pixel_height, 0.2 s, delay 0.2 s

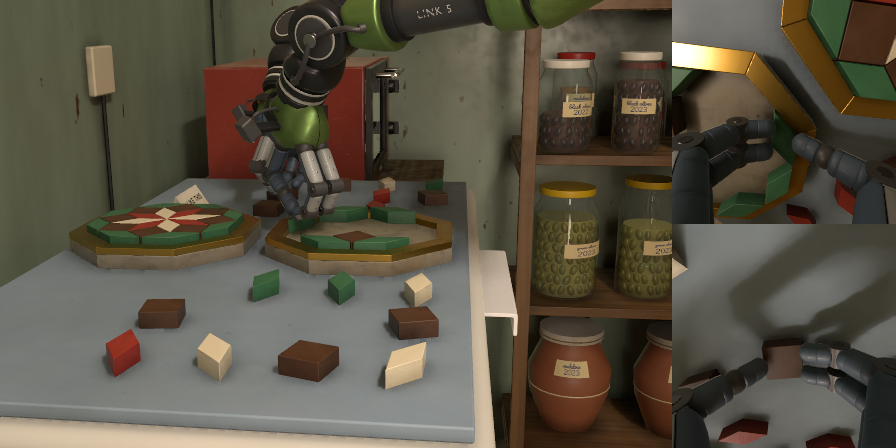R -85 247 1219, 0 100 0, 47 0 88, 27, tips 0 -23 130, 12 22 131, -12 22 131. L -48 229 975, 0 100 0, -61 0 79, 15, tips 0 16 129, 12 -16 131, -12 -16 131. Base. Camera 273, 0 24 97, 100 2 0

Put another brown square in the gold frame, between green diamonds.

R281191025500500500495t500504498i500498499m500497499 L300203062500495500508t500504500i500496500m500497500 B500500500
